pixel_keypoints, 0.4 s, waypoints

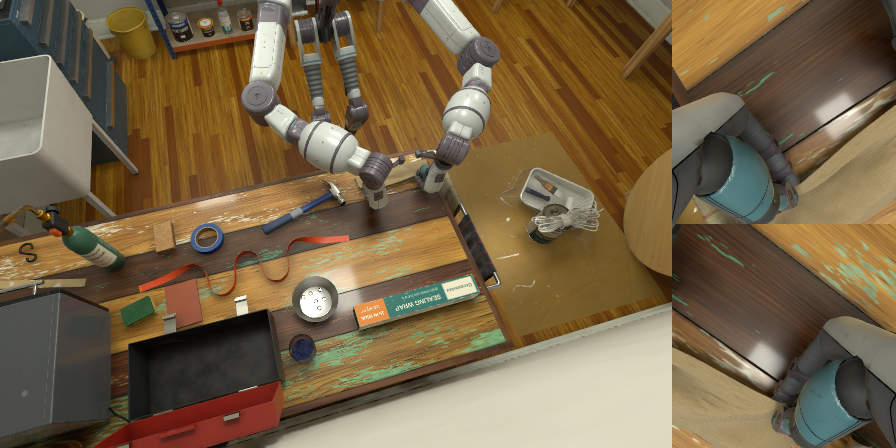R 129 -127 1350, -19 -28 94, 25 91 33, 0, tips 21 51 152, 30 66 155, 5 62 153. L 320 -183 1378, -19 -28 94, -15 -94 -31, 0, tips 22 -50 153, 30 -65 155, 6 -60 152. Base. Camera 1192, 0 -44 -90

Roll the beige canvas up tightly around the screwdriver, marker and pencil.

R543459498533443497535456500t500489501i499509499m501513501 L596436499582421498582434501t499509500i499491499m500485502 B500500500
